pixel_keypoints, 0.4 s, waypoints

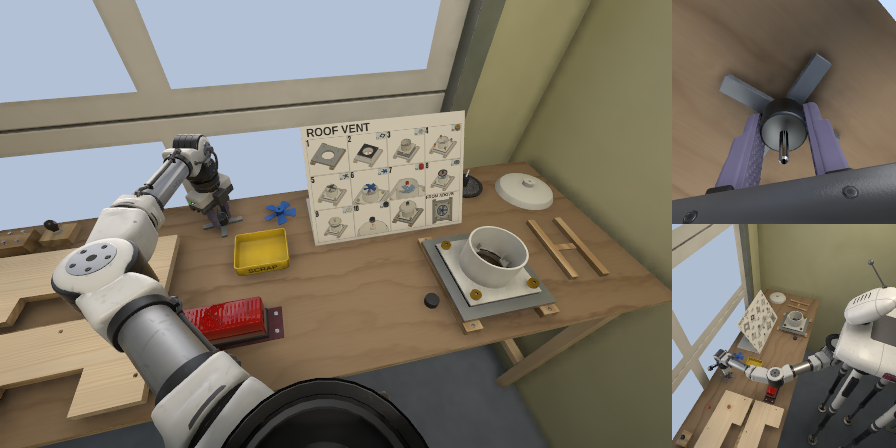R -321 -14 812, 0 68 73, 43 -66 62, 32. Base. Camera 604, 0 -68 -73

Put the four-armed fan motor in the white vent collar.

R373425444385483463391476438 B500500500
